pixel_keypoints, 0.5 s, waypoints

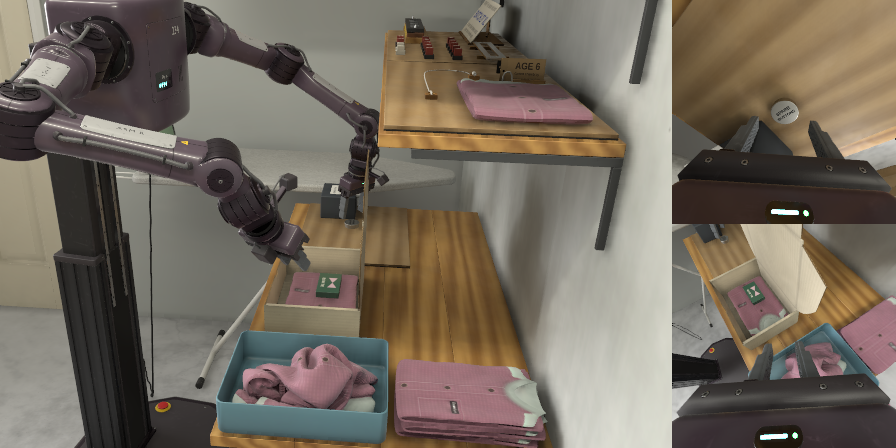R -76 68 1175, 34 49 80, 84 24 -50, 32. L 49 -40 1915, -14 85 51, -70 27 -66, 72. Base. Camera 798, 2 -91 -41

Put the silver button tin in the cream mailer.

R431507500447548500470558500 L521443506505500506525488506 B500500500
